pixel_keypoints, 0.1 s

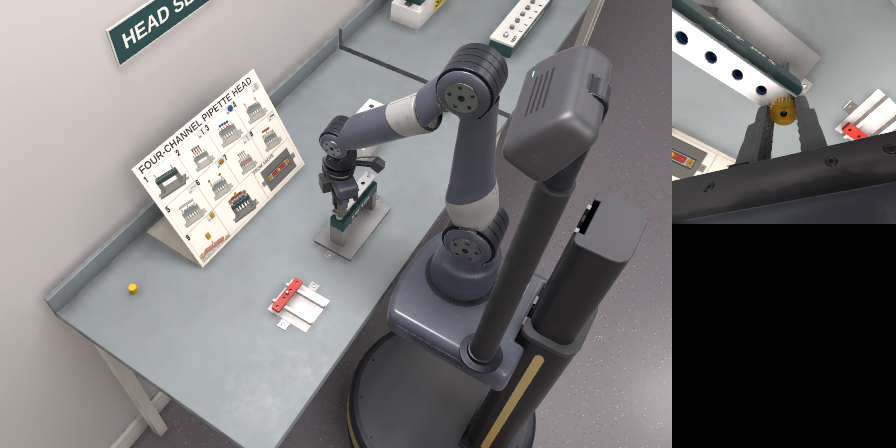R 8 -43 1432, 0 60 80, 34 75 -57, 25. Base. Camera 1262, 1 -61 -79

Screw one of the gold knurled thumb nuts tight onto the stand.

R503421500503467496502477505 B500500500
